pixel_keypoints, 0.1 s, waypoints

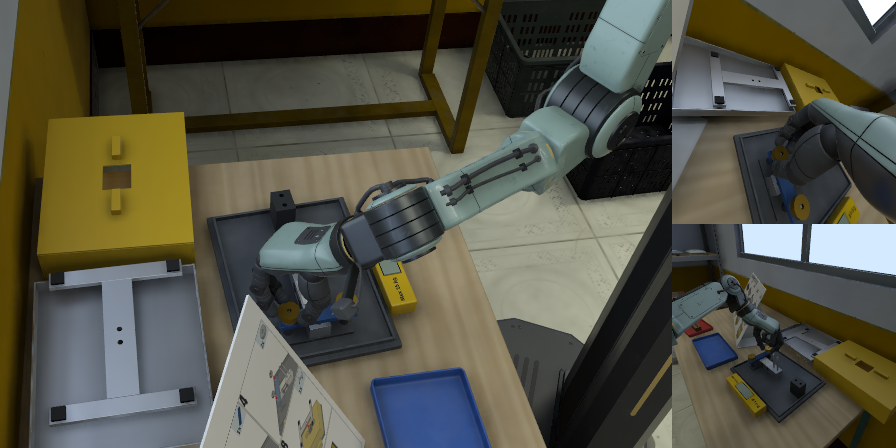R -60 111 1080, -8 67 74, -85 -43 30, 22, tips 19 35 148, 32 77 150, 7 76 149, -13 52 68. Base. Camera 951, 8 -67 -74

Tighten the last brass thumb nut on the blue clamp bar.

R457537500471629505437620495t501499500i500501500m500500500r500500500
